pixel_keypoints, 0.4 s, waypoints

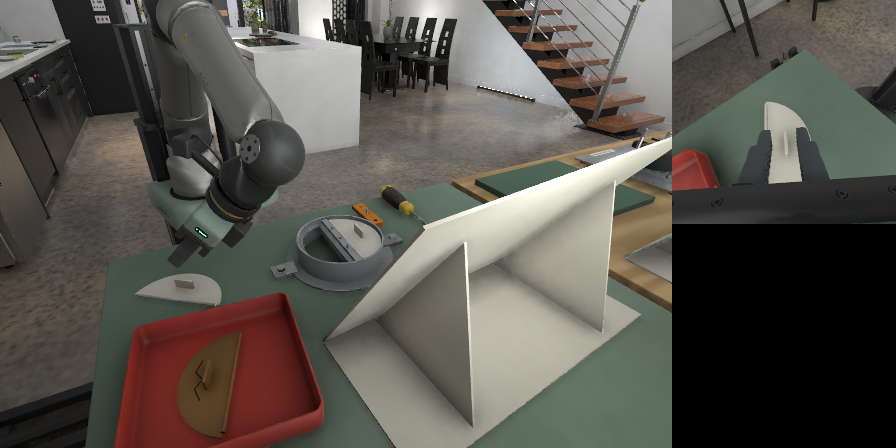R -227 41 533, -68 56 48, 17 -52 84, 24. Base. Camera 388, -1 -85 -52

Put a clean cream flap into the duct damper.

R388518561340594558355567554
